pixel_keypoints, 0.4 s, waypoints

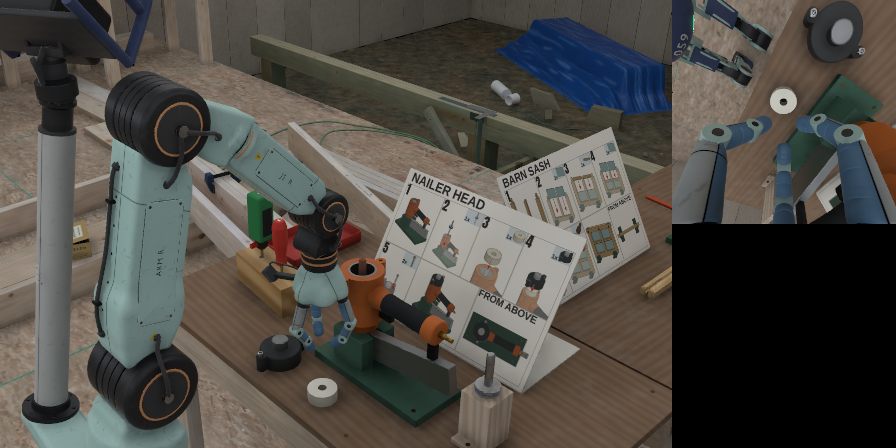R -25 197 1397, 1 88 48, 74 -33 59, 33, tips 0 -25 146, 21 13 146, -20 12 146. Base. Camera 971, -1 -88 -48

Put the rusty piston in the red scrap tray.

R483500464475601468494587464t500504498i494497498m506497498 B500500500
